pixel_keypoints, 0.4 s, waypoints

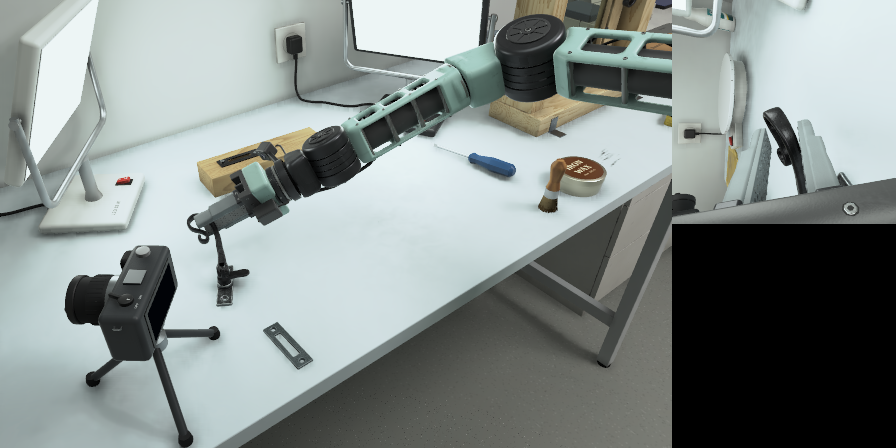R -203 -1 884, -88 47 5, 24 35 91, 24. Camera 598, -1 -80 -60

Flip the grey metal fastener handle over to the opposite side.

R438460525368501531380522518
